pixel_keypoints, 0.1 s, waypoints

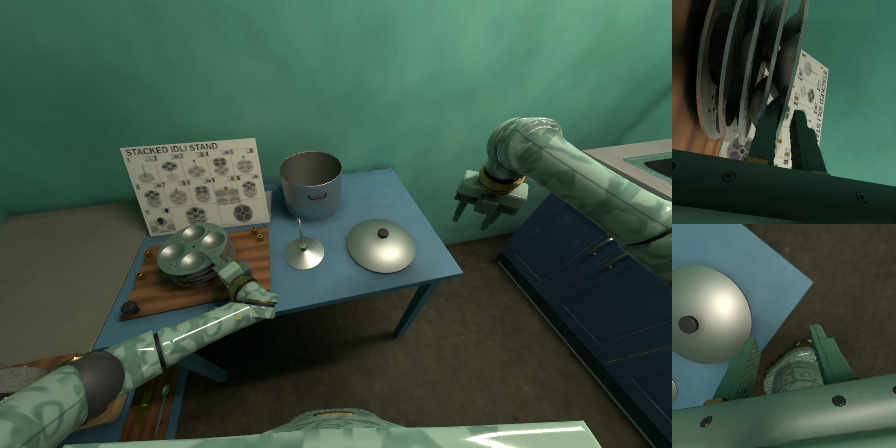R 318 -10 529, 10 57 82, 88 33 -34, 50. L -344 98 631, -77 -46 43, -1 -68 -74, 14. Base. Head -2 47. Camera 623, 0 -68 -73

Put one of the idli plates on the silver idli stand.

R657438498617485498649500499 L402587499374545500379555500 B499501500 E498499
